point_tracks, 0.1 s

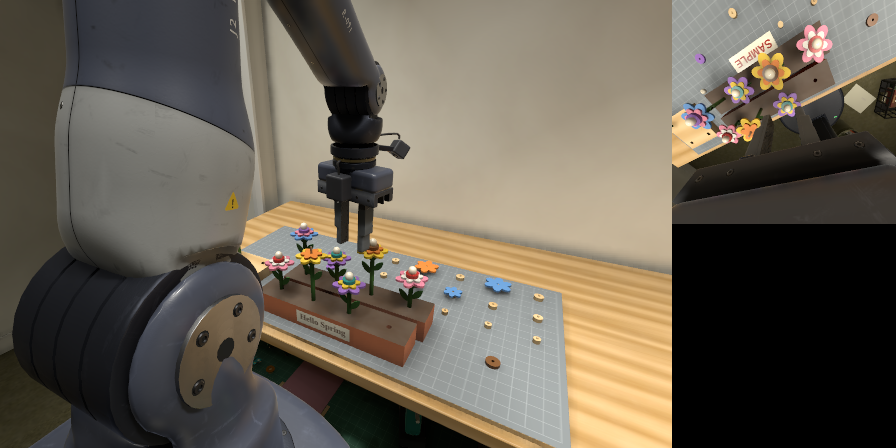R 27 25 534, 0 92 39, 73 27 -63, 33. Base. Camera 421, -1 -92 -39
0: (353.3, 164.8, 0.487)
1: (339.7, 233.5, 0.551)
2: (364.8, 243.2, 0.518)
base: (0.000, 0.000, 0.000)

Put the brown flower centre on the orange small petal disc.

0: (387.4, 176.8, 0.474)
1: (369.9, 246.4, 0.536)
2: (398.7, 256.2, 0.505)
